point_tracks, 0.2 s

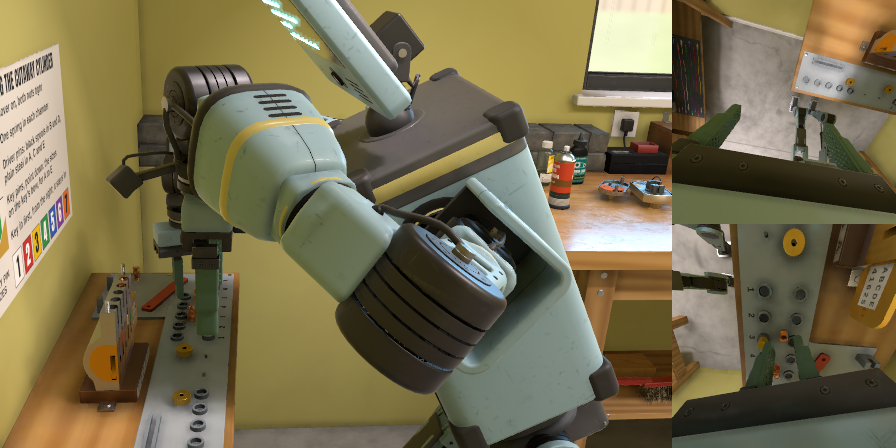R -252 113 1266, -4 94 34, -91 10 -40, 26. L -133 77 778, -5 94 34, -11 -34 93, 110. Base. Camera 608, 4 -94 -34
0: (187.6, 223.0, 1.225)
1: (202.4, 286.3, 1.276)
2: (176.0, 290.0, 1.257)
10: (208.9, 187.4, 0.738)
11: (212.5, 271.0, 0.839)
12: (206.1, 324.1, 0.717)
base: (0.000, 0.000, 0.000)

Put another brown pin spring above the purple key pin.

0: (187.6, 225.2, 1.231)
1: (202.1, 287.9, 1.282)
2: (176.0, 291.9, 1.263)
10: (208.6, 188.0, 0.737)
11: (212.2, 271.5, 0.838)
12: (205.8, 324.8, 0.716)
